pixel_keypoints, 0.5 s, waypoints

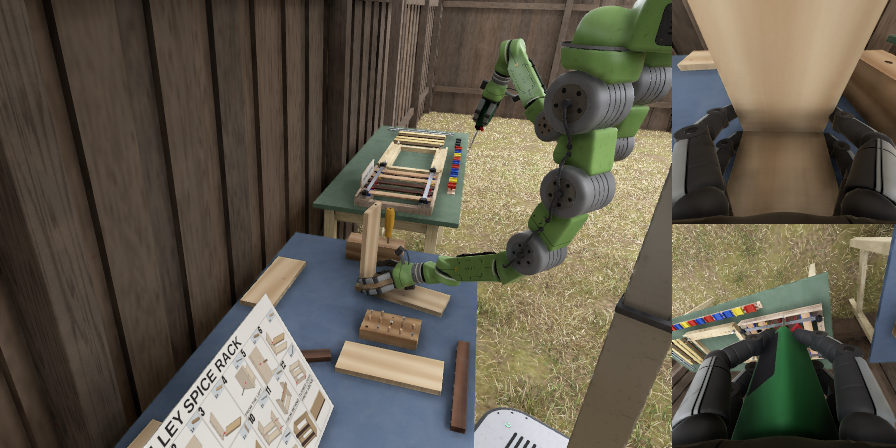R 534 -383 1654, -17 70 69, -55 52 -66, 18, tips 19 -17 145, 18 17 145, -18 18 146, -18 -18 145. L 109 165 1410, -83 14 54, 46 -37 81, 93, tips 18 54 147, 18 -55 147, -18 -55 147, -18 54 147. Base. Camera 790, 3 -90 -43

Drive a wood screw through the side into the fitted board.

R658297499646341496643343502t499529484i504458471m505458474r505541475 L572556487541557482528565484t500453490i500567479m500568478r500433478 B500500500
